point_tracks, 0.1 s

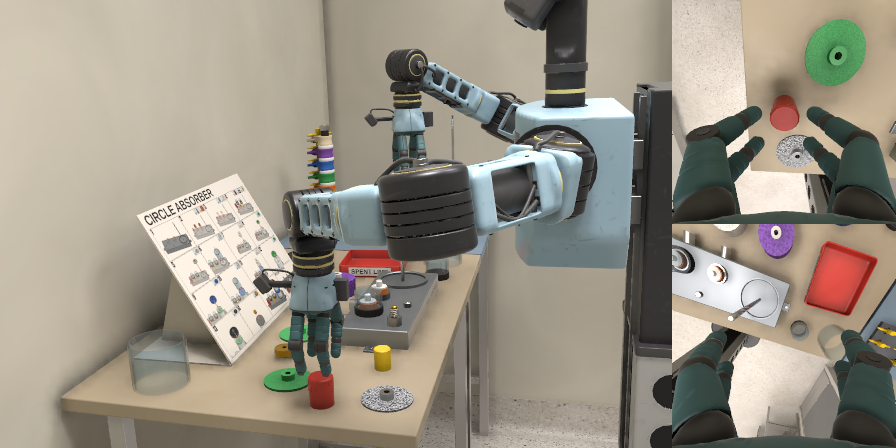R 157 -116 1502, 5 97 23, -6 -23 97, 112, tips 19 -66 131, 19 66 131, -19 66 131, -19 -66 131. L -25 197 1035, 5 97 23, 23 -24 94, 44, tips 19 30 131, 19 -30 131, -19 -30 131, -19 30 131. Base. Camera 506, -5 -97 -23
0: (406.7, 113.1, 1.474)
1: (413.1, 174.2, 1.438)
2: (403.4, 164.8, 1.566)
3: (0.019, -0.066, 0.131)
4: (0.019, 0.066, 0.131)
5: (-0.019, 0.066, 0.131)
6: (-0.019, -0.066, 0.131)
10: (313.5, 278.6, 1.007)
11: (323.2, 346.8, 1.066)
12: (312.2, 364.9, 1.005)
13: (0.019, 0.030, 0.131)
14: (0.019, -0.030, 0.131)
15: (-0.019, -0.030, 0.131)
16: (-0.019, 0.030, 0.131)
base: (0.000, 0.000, 0.000)

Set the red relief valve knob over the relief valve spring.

0: (406.6, 113.1, 1.474)
1: (413.0, 174.2, 1.438)
2: (403.3, 164.8, 1.566)
10: (313.6, 280.7, 1.008)
11: (323.3, 348.7, 1.066)
12: (312.4, 366.9, 1.006)
13: (0.019, 0.031, 0.132)
14: (0.019, -0.029, 0.131)
15: (-0.019, -0.029, 0.131)
16: (-0.019, 0.029, 0.131)
